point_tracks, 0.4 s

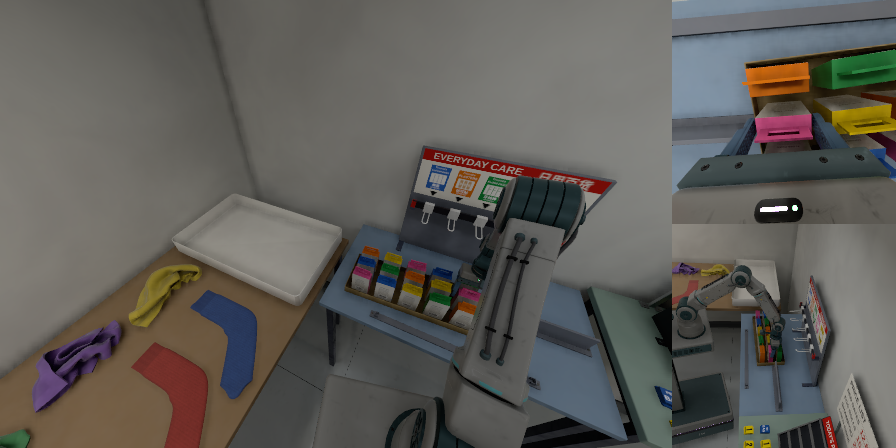R 452 250 811, -6 82 57, -91 -28 30, 79. Base. Camera 816, 0 -74 -68
0: (480.9, 271.5, 0.743)
1: (482.3, 301.3, 0.796)
2: (451.2, 290.6, 0.826)
base: (0.000, 0.000, 0.000)

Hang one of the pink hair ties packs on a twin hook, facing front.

0: (480.9, 271.4, 0.743)
1: (479.5, 300.4, 0.799)
2: (453.8, 291.4, 0.824)
